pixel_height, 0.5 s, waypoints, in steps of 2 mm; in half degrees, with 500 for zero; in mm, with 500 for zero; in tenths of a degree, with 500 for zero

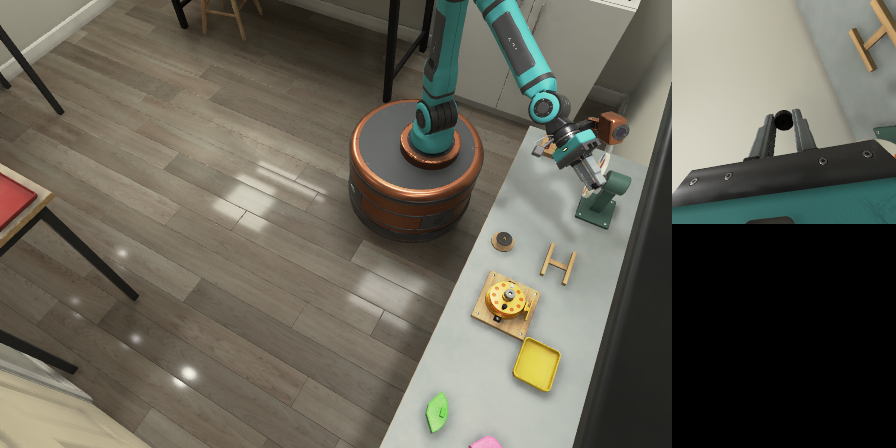R 615 916 672, 38 26 -88, -14 96 23, 24. Base. Camera 1952, -3 85 52, 100 3 0

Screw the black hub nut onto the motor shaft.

R573155509434461554477 B500500500
